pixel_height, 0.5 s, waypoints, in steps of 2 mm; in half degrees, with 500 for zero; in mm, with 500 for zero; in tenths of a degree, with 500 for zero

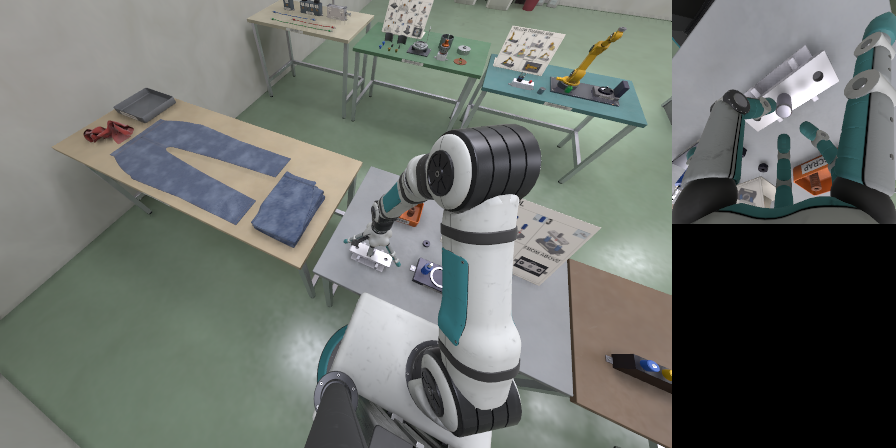R 154 825 387, 0 100 -1, 44 1 90, 42, tips 0 -29 146, 109 -35 133, 17 24 147, -17 23 146, -113 -37 129. Base. Camera 1790, 0 86 51, 100 0 0

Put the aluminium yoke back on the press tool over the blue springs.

R372248470500500500499t500500500i504499496m500500500r500500500l500500500 B500500500
